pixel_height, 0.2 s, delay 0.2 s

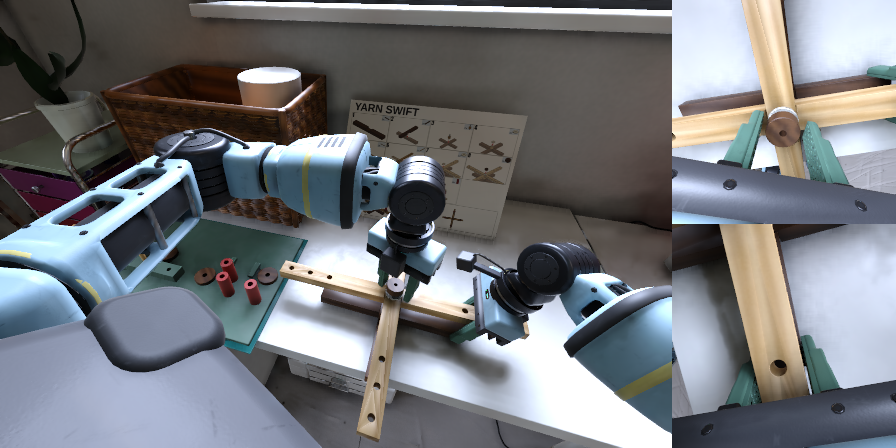R 228 491 269, -34 93 11, 30 0 95, 35. L 108 420 307, 0 100 -1, 77 -1 -63, 42. Base. Head 39 41. Camera 509, 0 66 75, 100 0 0

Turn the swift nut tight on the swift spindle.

R457325018500500500490 L395285089500501500459 B500500500
